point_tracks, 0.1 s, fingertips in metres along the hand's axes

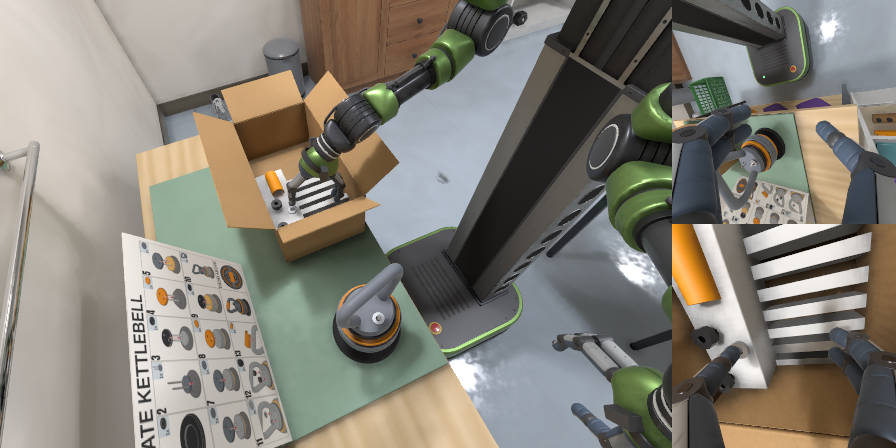R -54 -67 818, -14 60 79, 94 -17 29, 96, tips 0 -57 146, 12 56 146, -12 56 147. L 334 214 452, 2 14 99, 8 99 -15, 70, tips 0 44 145, 12 -43 147, -12 -43 147. Base. Camera 776, -5 -55 -83
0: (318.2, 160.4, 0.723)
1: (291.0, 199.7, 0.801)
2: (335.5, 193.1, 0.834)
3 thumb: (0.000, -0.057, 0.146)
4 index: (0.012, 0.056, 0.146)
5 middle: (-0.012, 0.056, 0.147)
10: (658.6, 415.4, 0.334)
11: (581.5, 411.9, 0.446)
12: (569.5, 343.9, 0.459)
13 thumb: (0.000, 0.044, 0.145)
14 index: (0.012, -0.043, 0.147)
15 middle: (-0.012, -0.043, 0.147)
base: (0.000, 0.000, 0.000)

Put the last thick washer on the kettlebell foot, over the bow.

0: (309.8, 160.4, 0.711)
1: (290.4, 197.1, 0.802)
2: (328.4, 194.2, 0.816)
3 thumb: (0.000, -0.046, 0.145)
4 index: (0.012, 0.044, 0.146)
5 middle: (-0.012, 0.044, 0.146)
10: (658.2, 415.7, 0.334)
11: (581.4, 412.3, 0.446)
12: (569.2, 343.9, 0.459)
13 thumb: (0.000, 0.044, 0.146)
